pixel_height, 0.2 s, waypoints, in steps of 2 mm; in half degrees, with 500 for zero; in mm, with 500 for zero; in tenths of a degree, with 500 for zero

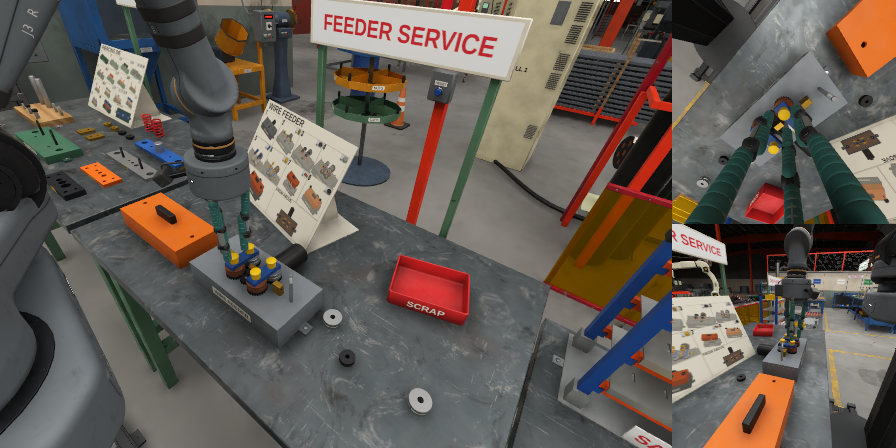R -178 429 484, 0 100 0, -80 0 60, 32. Base. Camera 1385, 4 60 80, 100 -7 0

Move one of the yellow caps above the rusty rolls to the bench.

R232250471 B500500500
